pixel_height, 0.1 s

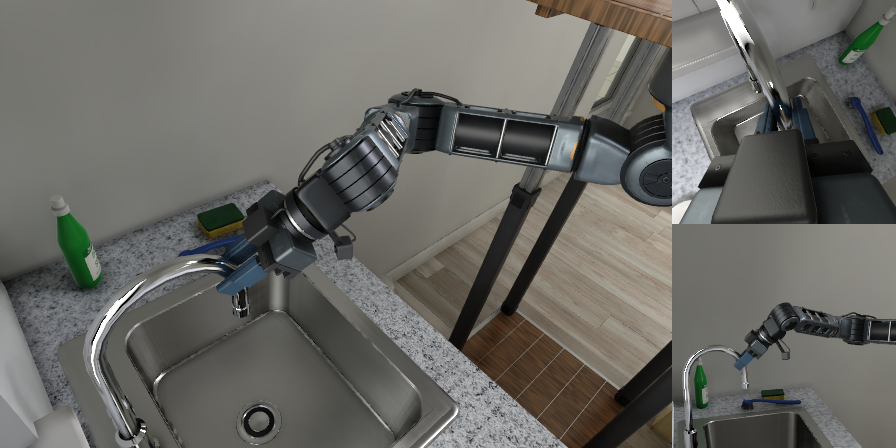R -104 455 395, -70 70 -12, -34 -18 92, 25. Camera 747, 6 67 74, 100 -8 0

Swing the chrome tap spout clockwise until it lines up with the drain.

R225275290501500500522
